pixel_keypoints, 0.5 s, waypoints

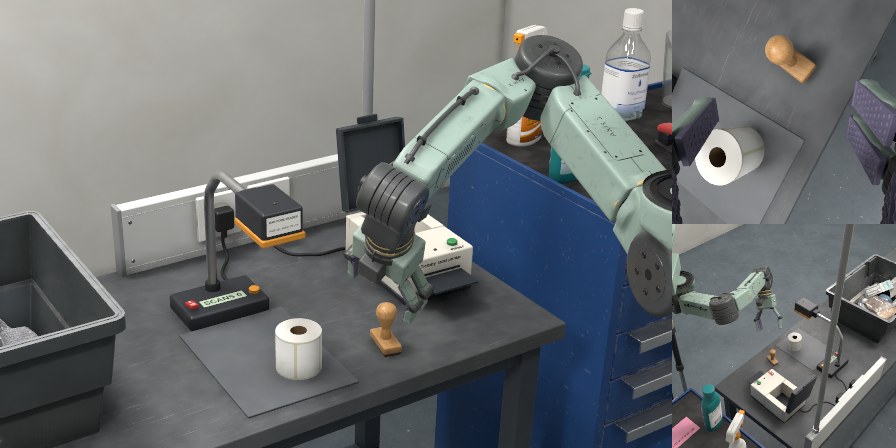R 69 92 1588, 0 50 86, 80 52 -30, 92. Camera 932, 1 -90 -44

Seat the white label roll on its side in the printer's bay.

R554630473493621465569651499
